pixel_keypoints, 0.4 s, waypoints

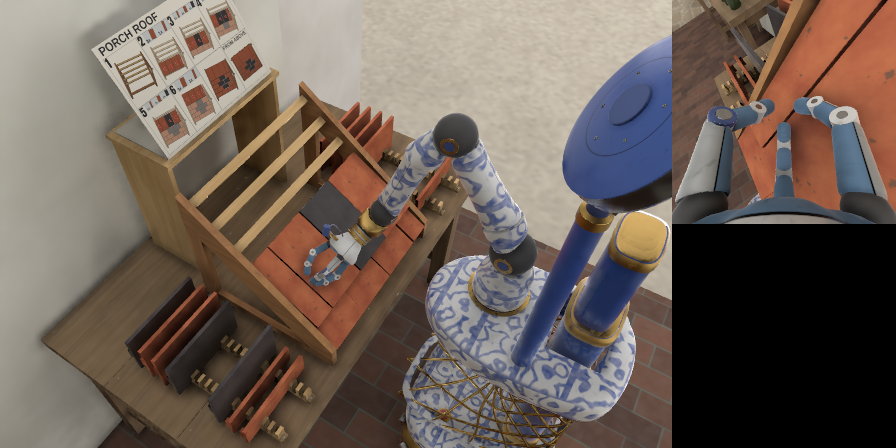R -57 140 1530, -72 68 9, -6 -19 98, 27, tips 0 -21 147, 19 11 147, -19 11 147. Base. Camera 2173, -1 -63 -78

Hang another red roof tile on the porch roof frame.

R525490492496546491493536498t500493500i505503500m495503500 B500500500
